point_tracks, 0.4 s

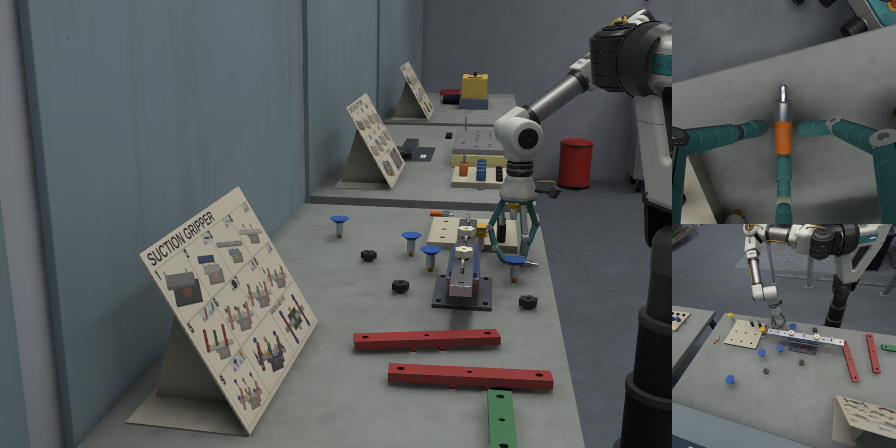R 416 84 1856, 1 96 27, -82 16 -55, 33, tips 0 -25 199, 19 11 199, -19 11 198. Base. Camera 603, 0 -96 -27
0: (516.4, 209.1, 1.824)
1: (521.5, 256.9, 1.871)
2: (505.8, 261.1, 1.842)
3: (0.000, -0.025, 0.199)
4: (0.019, 0.011, 0.199)
5: (-0.019, 0.011, 0.198)
base: (0.000, 0.000, 0.000)

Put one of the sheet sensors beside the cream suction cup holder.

0: (516.4, 209.4, 1.824)
1: (522.5, 256.9, 1.873)
2: (504.6, 261.7, 1.840)
3: (0.000, -0.025, 0.200)
4: (0.021, 0.012, 0.200)
5: (-0.023, 0.013, 0.200)
